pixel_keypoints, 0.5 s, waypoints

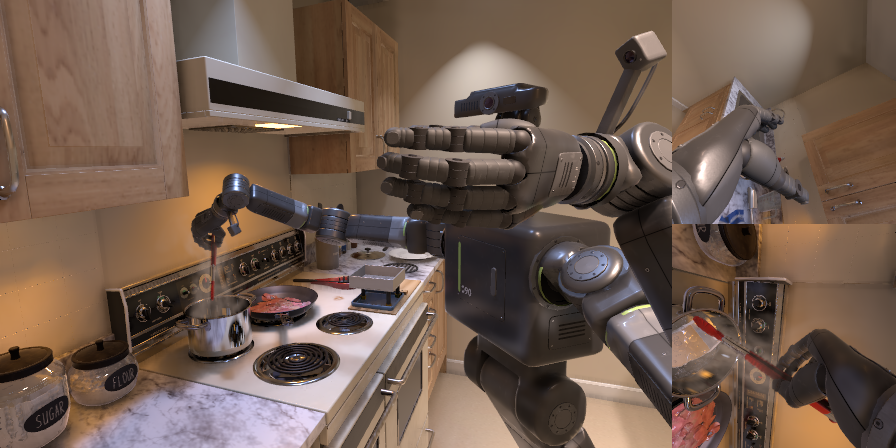R -355 61 1199, -1 58 82, -97 19 -14, 6, tips 16 33 123, 21 54 125, 4 53 123, -13 50 120, -27 50 108. L 62 -69 339, -95 -18 25, 30 -28 91, 96, tips 15 12 123, 21 -106 124, 4 -106 125, -13 -107 122, -28 -104 102. Base. Camera 567, -4 -99 -16

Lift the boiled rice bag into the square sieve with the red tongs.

R366494500379529499373530500t500542476i498474485m501484490r501493497l500500500 L734403500582365500563385500 B500500500
